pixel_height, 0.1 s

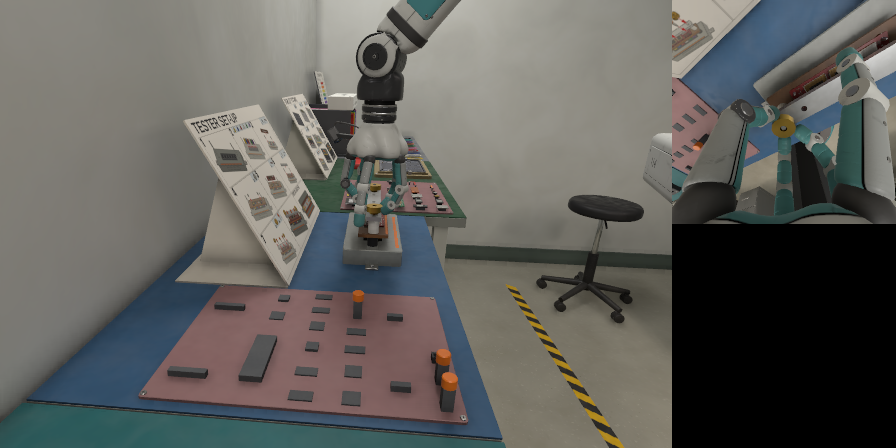R 75 217 745, 0 100 0, 100 0 -5, 27, tips 0 -22 147, 89 -29 145, 12 17 146, -12 18 146, -89 -29 145. Camera 322, 1 32 95, 100 -2 0

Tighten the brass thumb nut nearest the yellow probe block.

R374204105500452500502t500499499i500500500m501500500r499501500l500500500
